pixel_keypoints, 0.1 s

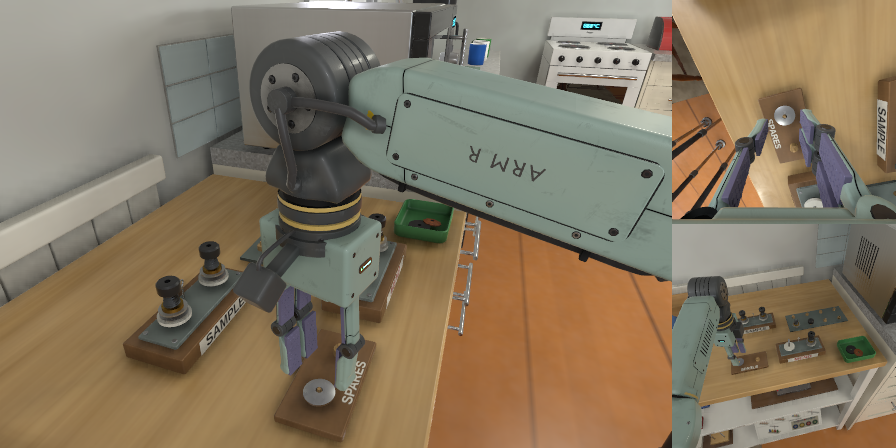R -14 125 406, -1 88 48, -83 -27 49, 40. Camera 369, 1 -88 -48

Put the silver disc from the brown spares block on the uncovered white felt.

R483543503510724503459683501
